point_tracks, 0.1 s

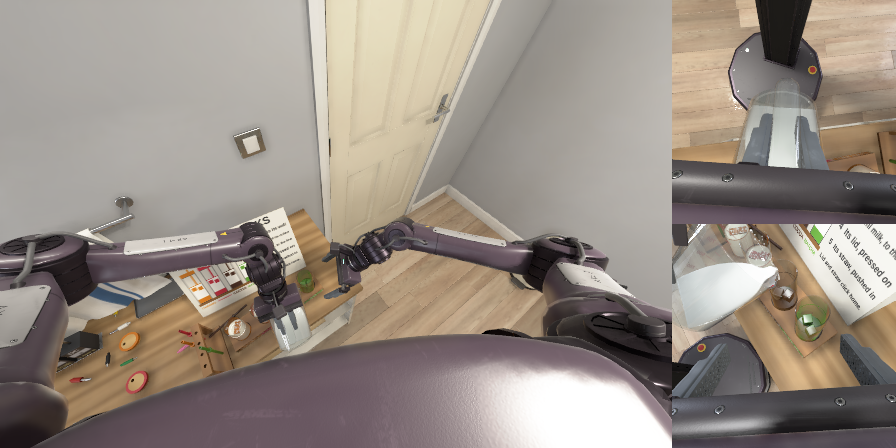R -27 165 700, -63 50 60, -9 -81 58, 110. L -130 283 617, 18 87 46, -93 31 -22, 22. Base. Camera 883, 0 -58 -82
0: (352.3, 260.6, 0.628)
1: (328.0, 296.6, 0.663)
2: (325.0, 257.1, 0.738)
10: (274.6, 294.1, 0.562)
11: (280.4, 328.9, 0.612)
12: (295.2, 322.6, 0.622)
base: (0.000, 0.000, 0.000)

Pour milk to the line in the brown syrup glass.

0: (352.3, 260.7, 0.628)
1: (328.0, 296.7, 0.663)
2: (325.0, 257.1, 0.737)
10: (273.9, 293.0, 0.562)
11: (283.9, 326.5, 0.614)
12: (291.0, 323.6, 0.618)
